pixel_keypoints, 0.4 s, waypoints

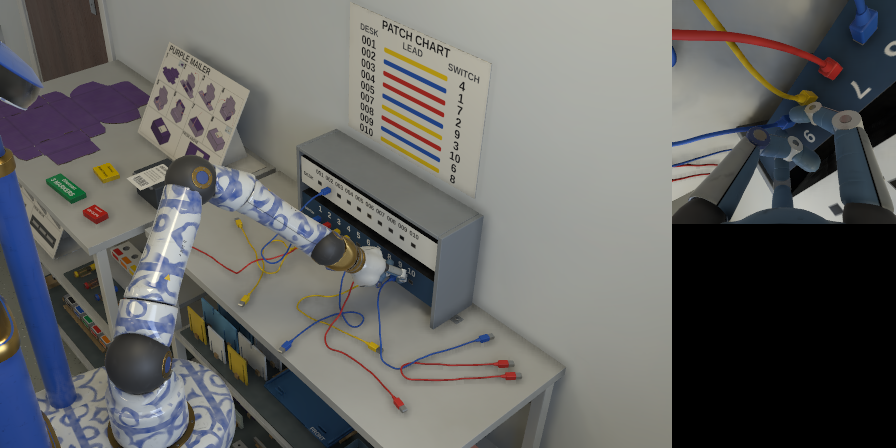R 128 123 1863, 59 30 75, 52 -85 -6, 28, tips 0 28 102, 17 6 141, -19 6 143. Base. Camera 1291, 0 -80 -59

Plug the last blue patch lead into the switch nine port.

R523558495542598495556567497t500500500i512503502m500500500 B500500500
